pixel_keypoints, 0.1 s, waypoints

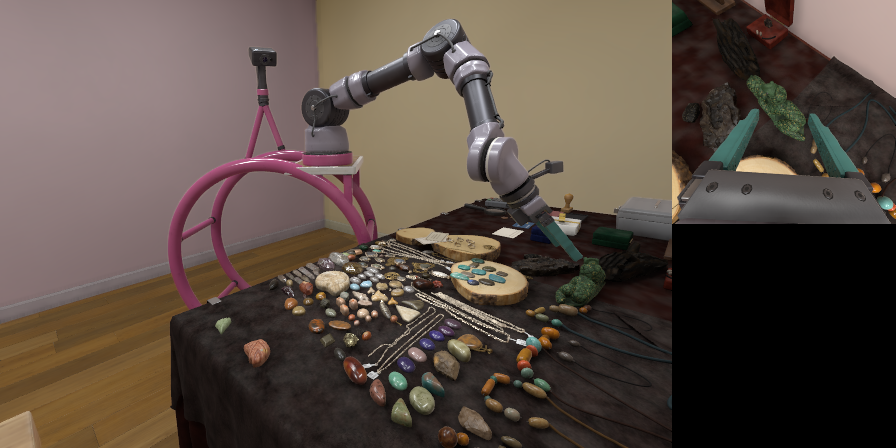R 481 48 722, 67 73 11, -16 29 -94, 73. Camera 374, -3 -96 -28

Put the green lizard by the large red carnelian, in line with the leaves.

R710472518732523519756545520
